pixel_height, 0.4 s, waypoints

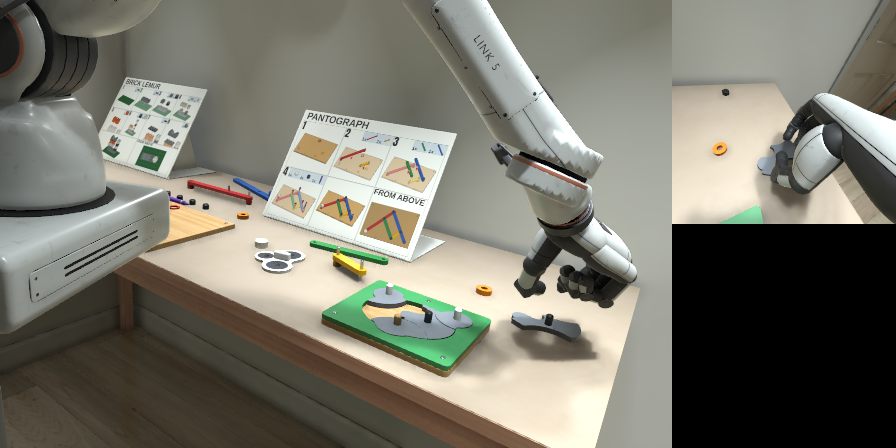R 365 307 712, -5 92 38, 96 -5 26, 12, tips 24 43 155, 25 90 157, 9 62 105, -14 57 94, -30 55 84. Base. Camera 369, 3 30 95, 100 -9 0

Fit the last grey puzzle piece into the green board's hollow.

R552307037498511500499t500501500i499500500m500500500r500500500l500500499 B500500500
